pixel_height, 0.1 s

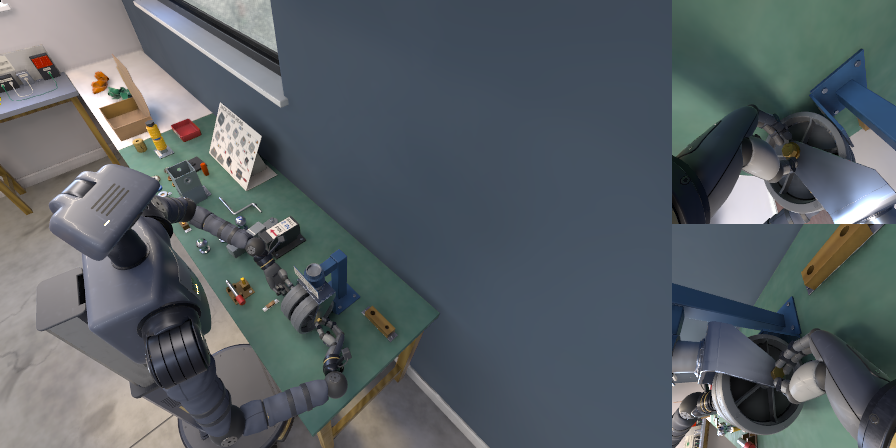R -71 1100 497, -64 0 77, 66 51 55, 11, tips 13 33 124, 22 60 125, 6 57 125, -10 43 56, -22 42 51. L -175 1100 619, 65 1 -76, -6 -100 -6, 27, tips 16 -25 124, 23 -68 126, 6 -67 125, -9 -40 63, -21 -40 57. Base. Camera 1178, -1 76 65, 100 2 0

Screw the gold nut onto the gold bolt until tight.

R320321079500500500489t506529488i498479491m499491496r500500500l501499501 L293291078468501538499t499499500i500500500m501499500r500500502l500500501 B500500500
